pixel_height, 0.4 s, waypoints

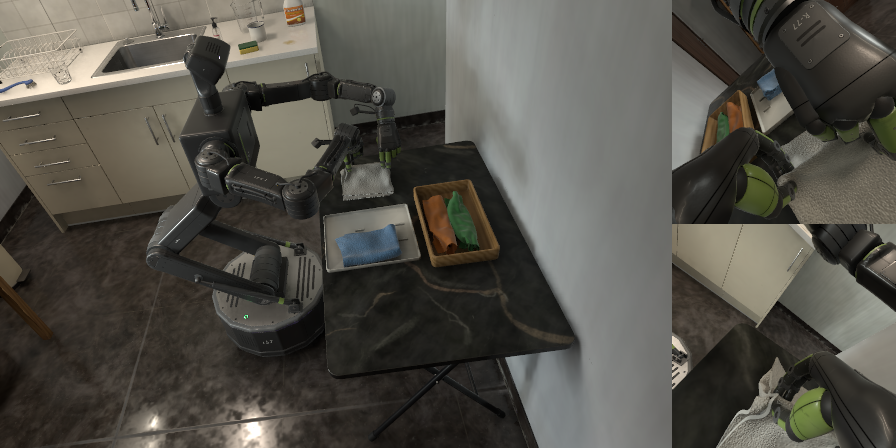R -91 958 1362, 1 100 0, 1 0 100, 7, tips 16 38 122, 23 59 124, 6 62 124, -10 43 56, -22 42 51. L 34 959 1364, 0 100 1, 0 -1 100, 7, tips 17 -37 123, 23 -59 124, 6 -60 124, -10 -43 56, -22 -42 51. Base. Camera 1029, -10 66 74, 99 15 0

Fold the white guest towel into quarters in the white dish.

R347158108500500500493t500508497i499495498m500495498r500500500l500500500 L383153108500500500493t500490497i500504499m500504498r500500500l500500500 B500500500
